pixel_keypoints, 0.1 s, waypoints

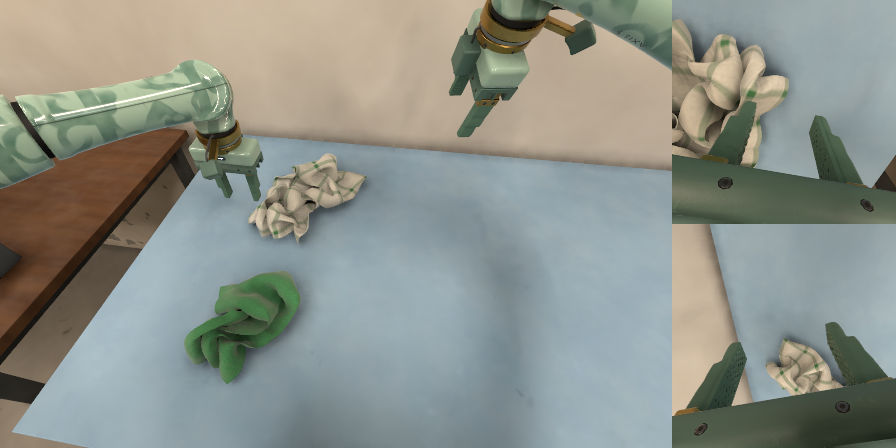R 205 -189 455, 1 34 94, 1 94 -34, 75. L -194 -65 576, 0 62 79, -99 -12 9, 51. Base. Head 0 50. Camera 486, 0 -64 -77

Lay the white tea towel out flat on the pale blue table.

R662219502619293501629362500 L388380505 B500500500 E500499
